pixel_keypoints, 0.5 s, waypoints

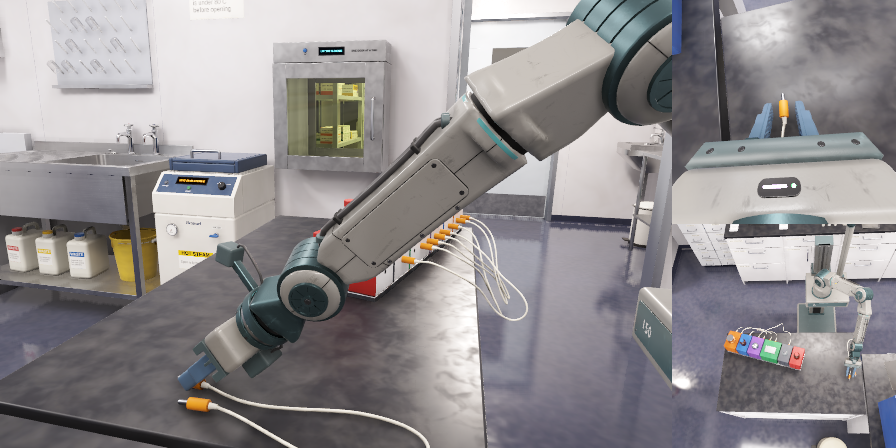R -172 186 608, -68 58 46, 41 -22 88, 32. Base. Camera 1203, 1 -97 -24

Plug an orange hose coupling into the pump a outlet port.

R420665507351746507377716506 B500500500
